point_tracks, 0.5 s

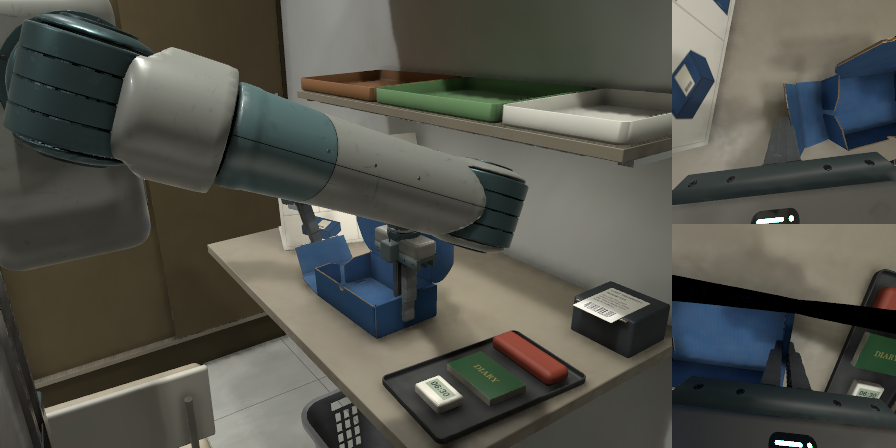R 136 174 1059, 5 94 34, 52 26 -81, 9. L -46 49 1328, 32 92 24, 49 6 -87, 0. Base. Camera 581, -5 -93 -35
0: (403.4, 255.1, 1.018)
1: (399.5, 308.2, 1.070)
2: (408.6, 314.0, 1.047)
10: (300.3, 197.7, 1.299)
11: (318.3, 243.2, 1.319)
12: (314.7, 242.4, 1.336)
base: (0.000, 0.000, 0.000)

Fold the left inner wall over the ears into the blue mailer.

0: (403.2, 254.6, 1.018)
1: (400.2, 308.3, 1.068)
2: (406.6, 312.5, 1.051)
10: (307.7, 190.8, 1.256)
11: (325.0, 237.9, 1.281)
12: (321.1, 236.8, 1.299)
